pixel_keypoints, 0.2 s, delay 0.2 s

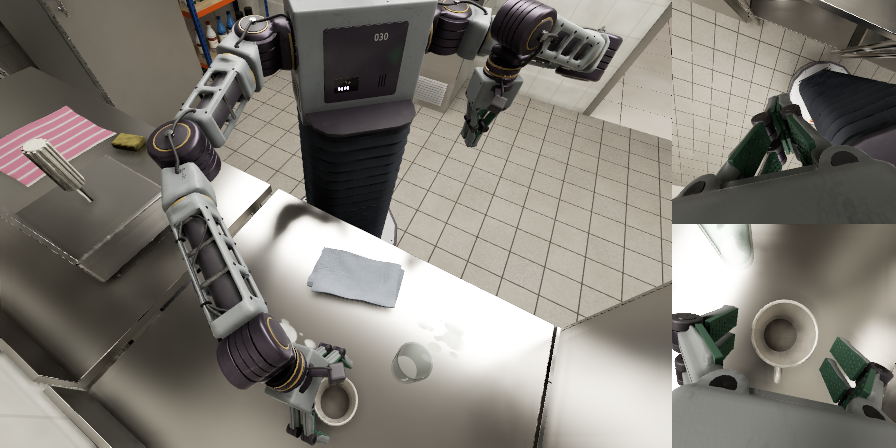R -12 315 547, 42 64 64, -35 77 -54, 109. L 317 -210 704, -2 57 82, -100 5 -5, 0. Camera 705, 2 -57 -82

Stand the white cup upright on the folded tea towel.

R470733546511712535488817545 L655294500
